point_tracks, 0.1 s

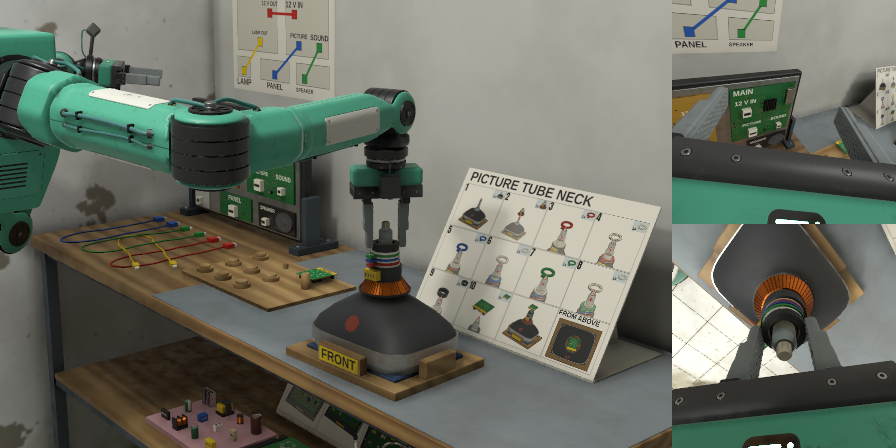R 80 25 1628, 0 97 25, 99 -4 12, 42. L -402 -328 2245, 99 7 15, 13 27 -96, 110. Base. Camera 637, 0 -97 -25
0: (385.0, 165.5, 1.598)
1: (365.4, 239.1, 1.624)
2: (403.4, 237.6, 1.632)
10: (100.0, 71.3, 2.227)
11: (153.6, 79.9, 2.183)
12: (156.1, 72.6, 2.307)
base: (0.000, 0.000, 0.000)

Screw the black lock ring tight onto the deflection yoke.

0: (384.8, 165.7, 1.598)
1: (368.9, 237.1, 1.637)
2: (399.8, 240.0, 1.618)
10: (100.0, 71.3, 2.227)
11: (153.6, 79.9, 2.182)
12: (156.2, 72.7, 2.307)
